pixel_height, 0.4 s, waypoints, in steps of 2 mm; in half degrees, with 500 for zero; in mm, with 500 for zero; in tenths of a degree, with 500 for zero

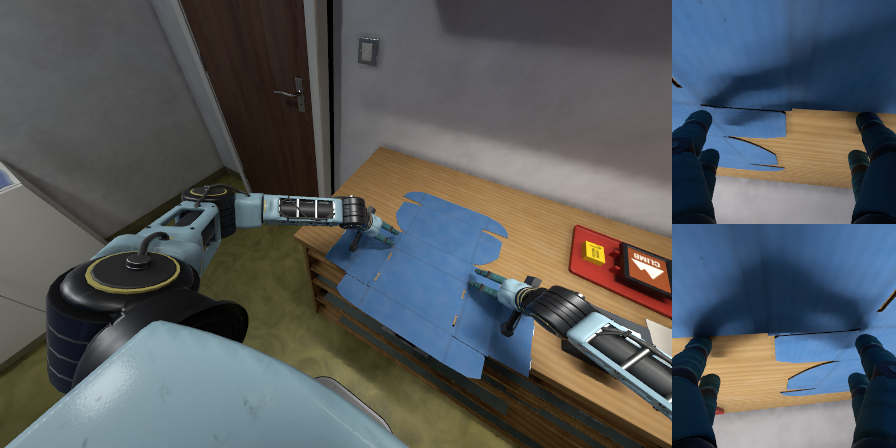R 443 574 257, 25 81 54, -84 -9 53, 112, tips 18 -66 131, 19 66 131, -19 66 131, -19 -66 131. L 128 574 470, 41 81 43, -81 9 58, 112, tips 19 66 131, 19 -66 131, -19 -66 131, -19 66 131. Base. Camera 1423, 0 76 65, 100 0 0

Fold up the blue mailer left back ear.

R500290425501500501500t501501500i500500500m500500500r500500500 L374229425500500500500t500500500m500500500 B484492514
